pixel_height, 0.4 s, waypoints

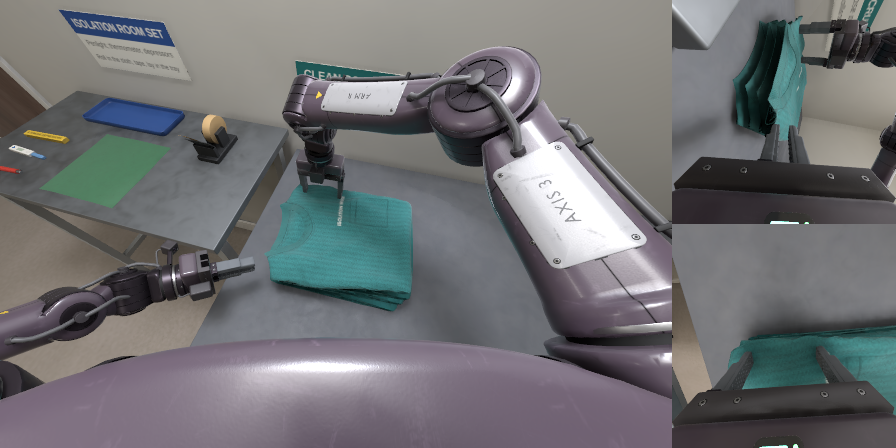R -37 521 446, 0 100 0, 97 0 -22, 90. L -191 494 210, 88 29 37, 27 -96 12, 12. Base. Head 0 57. Camera 602, 0 84 54, 100 0 0

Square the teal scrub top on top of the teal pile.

R322187090 L247262118499505512540 B500500500
